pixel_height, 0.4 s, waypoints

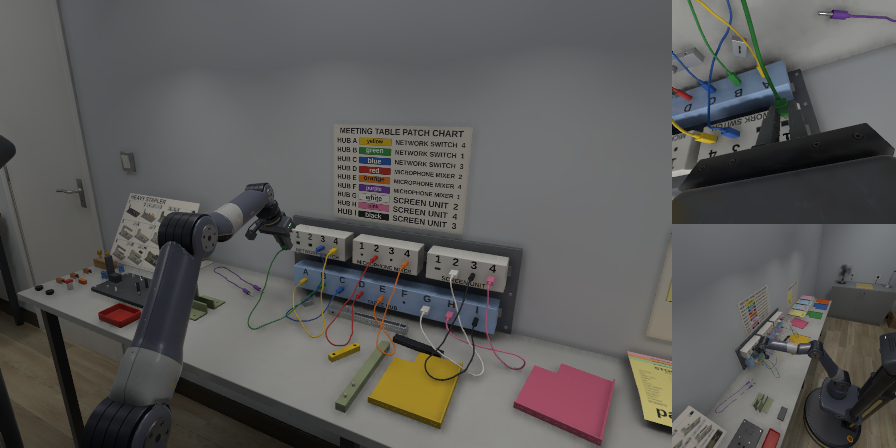R -165 441 1206, 25 84 47, -89 0 46, 15. Base. Camera 640, 0 29 96, 100 1 0

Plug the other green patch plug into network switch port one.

R290242202502501500485 B500500500
